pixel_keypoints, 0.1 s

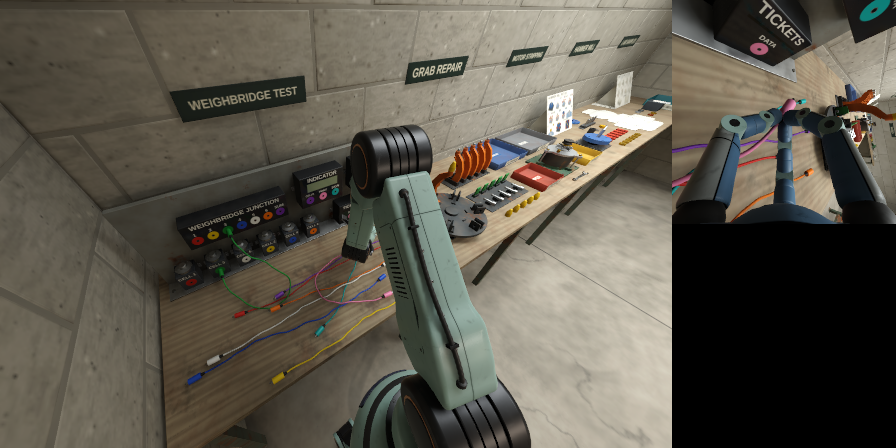R 119 6 891, 24 -26 94, 90 -31 -31, 3, tips 0 -11 146, 7 4 144, -8 6 146. Base. Camera 1567, 0 -72 -69

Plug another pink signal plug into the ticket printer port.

R531513502529500502531498507t500502499i499500500m502497499 B500500500
